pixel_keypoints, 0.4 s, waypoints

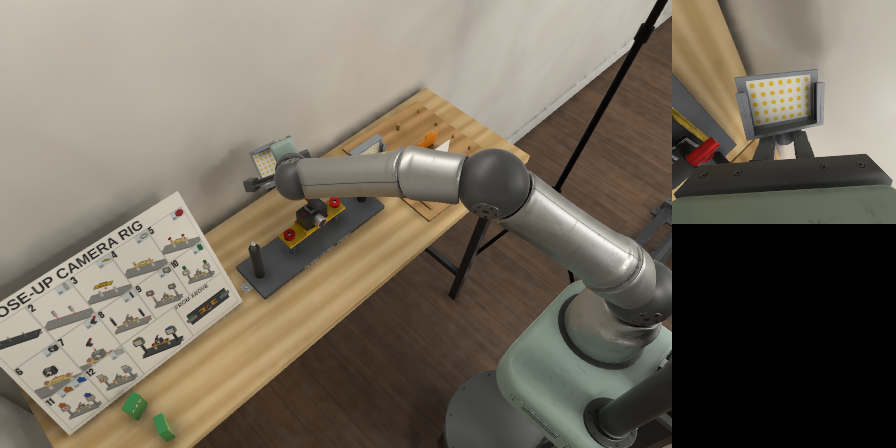R -105 -149 1154, -14 -30 94, -39 -86 -33, 22. Base. Camera 1060, 1 -58 -82

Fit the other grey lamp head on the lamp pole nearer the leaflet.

R450450480441430474441410475 B500500500
